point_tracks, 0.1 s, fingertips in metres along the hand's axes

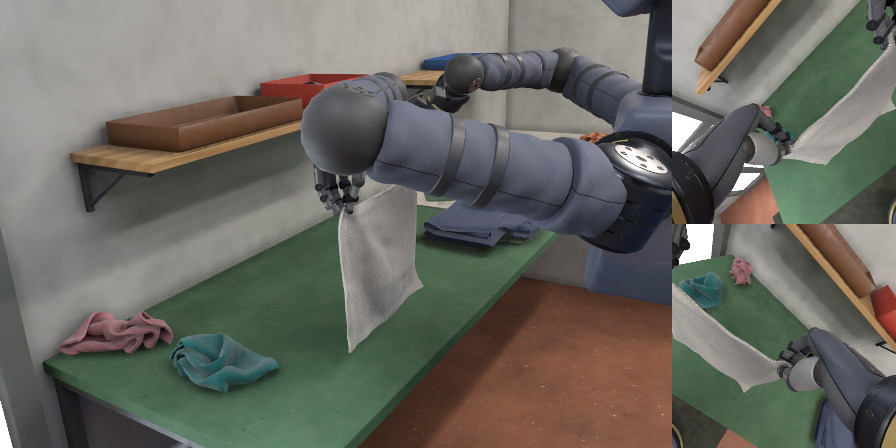R 149 -99 1281, 6 95 32, -90 -9 44, 0, tips 15 47 121, 21 59 126, 4 55 124, -13 50 122, -28 52 109. L 21 -32 1107, 6 94 32, 69 20 -70, 0, tips 12 -43 124, 22 -49 125, 9 -54 127, -13 -47 122, -28 -49 109. Base. Camera 647, -5 -95 -32
0: (407.8, 113.8, 1.243)
1: (413.8, 173.9, 1.276)
2: (404.4, 173.3, 1.285)
3 thumb: (0.015, 0.047, 0.121)
4 index: (0.021, 0.059, 0.126)
5 middle: (0.004, 0.055, 0.124)
6 ring: (-0.013, 0.050, 0.122)
7 little: (-0.028, 0.052, 0.109)
10: (343.9, 135.9, 1.068)
11: (351.4, 205.3, 1.100)
12: (343.3, 203.3, 1.114)
13 thumb: (0.012, -0.043, 0.124)
14 index: (0.022, -0.049, 0.125)
15 middle: (0.009, -0.054, 0.127)
16 ring: (-0.013, -0.047, 0.122)
17 little: (-0.028, -0.049, 0.109)
base: (0.000, 0.000, 0.000)

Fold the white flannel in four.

0: (407.9, 113.8, 1.243)
1: (413.8, 173.9, 1.276)
2: (404.4, 173.3, 1.285)
3 thumb: (0.021, 0.081, 0.099)
4 index: (0.019, 0.031, 0.113)
5 middle: (0.005, 0.044, 0.119)
10: (343.8, 135.9, 1.068)
11: (351.4, 205.3, 1.100)
12: (343.3, 203.3, 1.113)
13 thumb: (0.022, -0.086, 0.097)
14 index: (0.018, -0.024, 0.112)
15 middle: (0.005, -0.038, 0.118)
17 little: (-0.028, -0.050, 0.109)
